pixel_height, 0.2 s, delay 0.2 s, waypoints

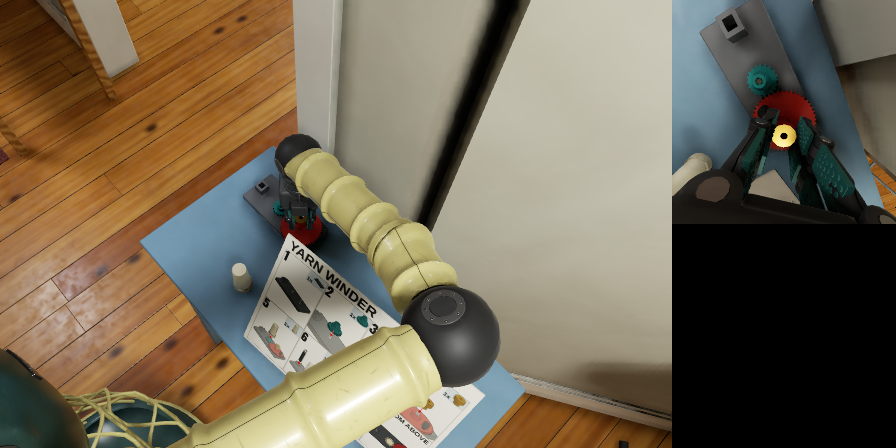R -37 1093 566, 0 100 1, 100 0 0, 24. Camera 1167, 3 89 45, 100 -4 0

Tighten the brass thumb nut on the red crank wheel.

R299215075500542500488
